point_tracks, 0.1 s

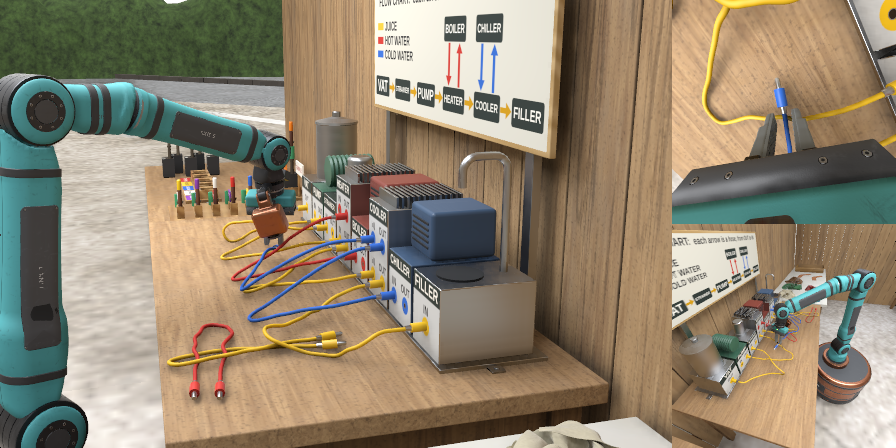R -148 37 1826, 3 91 42, 100 1 -10, 22. Base. Camera 536, -1 -97 -24
0: (269.5, 191.8, 1.776)
1: (264.1, 238.2, 1.828)
2: (281.5, 238.5, 1.824)
base: (0.000, 0.000, 0.000)

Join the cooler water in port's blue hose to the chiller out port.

0: (271.0, 195.9, 1.803)
1: (265.1, 243.4, 1.846)
2: (282.4, 243.5, 1.842)
